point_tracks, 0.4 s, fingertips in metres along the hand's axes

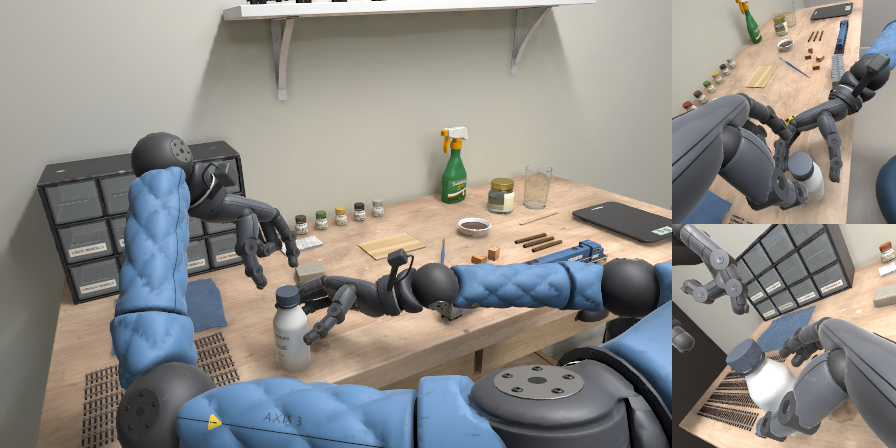R -59 154 732, -79 54 -29, -51 -32 80, 75, tips 17 1 124, 28 92 125, 6 92 125, -17 92 121. L -92 66 686, 33 93 17, -45 31 -83, 35, tips 17 -11 124, 27 -81 125, 6 -44 75, -13 -40 66. Camera 498, -5 -92 -39
0: (356.6, 276.7, 0.767)
1: (311.7, 335.1, 0.694)
2: (285.2, 306.1, 0.770)
3 thumb: (0.017, 0.001, 0.124)
4 index: (0.028, 0.092, 0.125)
5 middle: (0.006, 0.092, 0.125)
6 ring: (-0.017, 0.092, 0.121)
10: (244.3, 191.2, 0.665)
11: (262.5, 274.6, 0.663)
12: (283.3, 260.1, 0.709)
13 thumb: (0.017, -0.011, 0.124)
14 index: (0.027, -0.081, 0.125)
15 middle: (0.006, -0.044, 0.075)
16 ring: (-0.013, -0.040, 0.066)

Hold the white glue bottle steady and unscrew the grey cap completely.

0: (350.0, 281.8, 0.763)
1: (302.4, 339.0, 0.695)
2: (279.8, 313.1, 0.762)
3 thumb: (0.017, 0.006, 0.124)
4 index: (0.027, 0.086, 0.125)
5 middle: (0.006, 0.084, 0.125)
6 ring: (-0.016, 0.084, 0.121)
10: (249.6, 199.1, 0.673)
11: (267.8, 281.6, 0.671)
12: (287.9, 266.9, 0.716)
13 thumb: (0.016, -0.011, 0.124)
14 index: (0.026, -0.081, 0.125)
